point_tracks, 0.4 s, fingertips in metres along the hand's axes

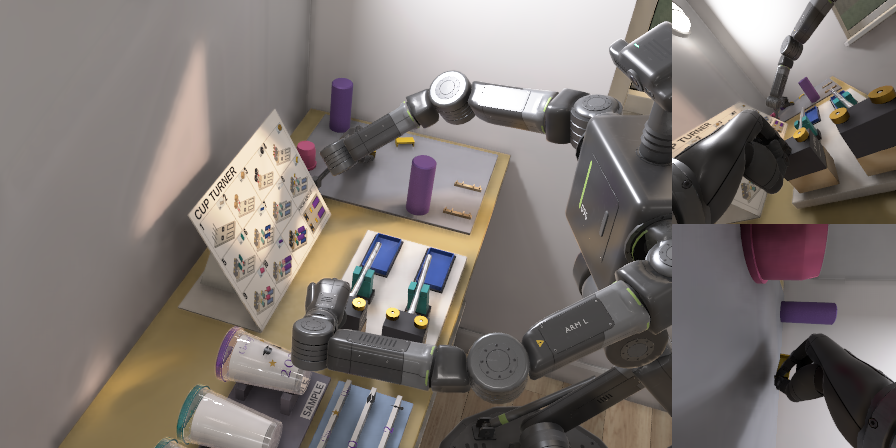R 85 -179 2121, 66 23 72, -37 -73 57, 0, tips 15 39 124, 16 54 125, 7 44 63, -10 43 56, -22 42 51. L 8 164 1562, 8 32 95, -16 94 -30, 0, tips 21 -44 80, 17 -51 125, 6 -43 75, -10 -40 67, -22 -39 60. Base. Camera 2029, 6 -77 -63
0: (337.5, 140.4, 2.035)
1: (369.2, 156.9, 2.115)
2: (366.2, 151.6, 2.126)
3 thumb: (0.015, 0.039, 0.124)
4 index: (0.016, 0.054, 0.125)
5 middle: (0.007, 0.044, 0.063)
6 ring: (-0.010, 0.043, 0.056)
7 little: (-0.022, 0.042, 0.051)
10: (334.1, 293.8, 1.448)
11: (338.5, 313.5, 1.559)
12: (340.2, 303.4, 1.565)
13 thumb: (0.021, -0.044, 0.080)
14 index: (0.017, -0.051, 0.125)
15 middle: (0.006, -0.043, 0.075)
16 ring: (-0.010, -0.040, 0.067)
17 little: (-0.022, -0.039, 0.060)
base: (0.000, 0.000, 0.000)

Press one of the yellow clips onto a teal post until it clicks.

0: (336.6, 144.5, 2.043)
1: (368.2, 160.8, 2.123)
2: (365.2, 155.5, 2.134)
3 thumb: (0.017, 0.046, 0.122)
4 index: (0.017, 0.046, 0.123)
6 ring: (-0.011, 0.043, 0.056)
7 little: (-0.021, 0.041, 0.052)
10: (334.5, 298.2, 1.459)
11: (339.0, 318.5, 1.569)
12: (340.6, 308.4, 1.575)
14 index: (0.016, -0.052, 0.125)
17 little: (-0.023, -0.039, 0.061)
